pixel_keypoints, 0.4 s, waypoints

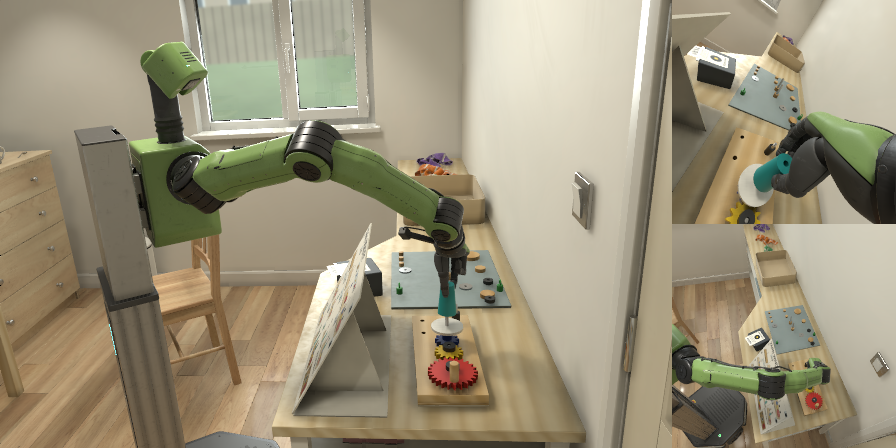R 247 140 1266, 6 94 32, 37 -32 87, 24, tips 15 28 124, 24 67 126, 6 67 126, -10 43 55. Base. Camera 737, -6 -94 -32

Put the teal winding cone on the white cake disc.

R610524503607604508611595498t502521493i498488497m499490496r500500500 B500500500
